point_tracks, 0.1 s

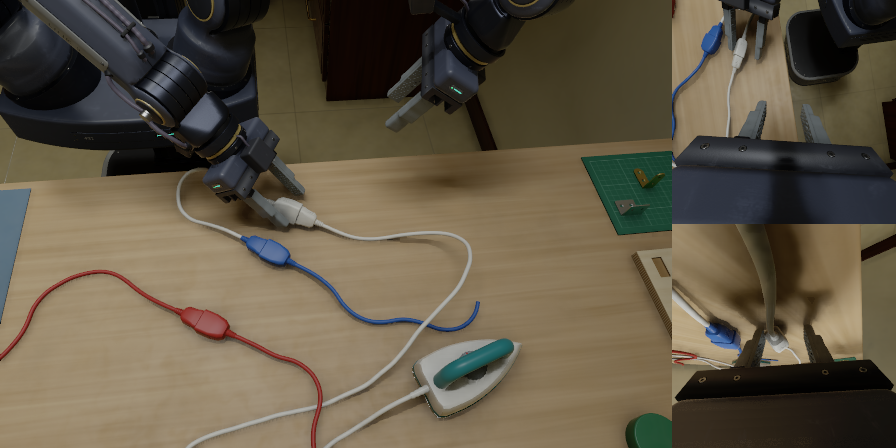R -71 -30 714, 59 60 55, 35 -79 49, 50. L 83 -156 651, -54 38 75, 10 -85 51, 45. Camera 1400, 5 -51 -86
0: (228.7, 146.8, 0.648)
1: (276.5, 221.7, 0.696)
2: (295.7, 184.7, 0.731)
10: (462.8, 47.8, 0.562)
11: (397.5, 89.1, 0.668)
12: (395.6, 124.4, 0.635)

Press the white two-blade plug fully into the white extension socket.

0: (227.8, 145.5, 0.646)
1: (275.8, 220.7, 0.694)
2: (295.1, 183.6, 0.729)
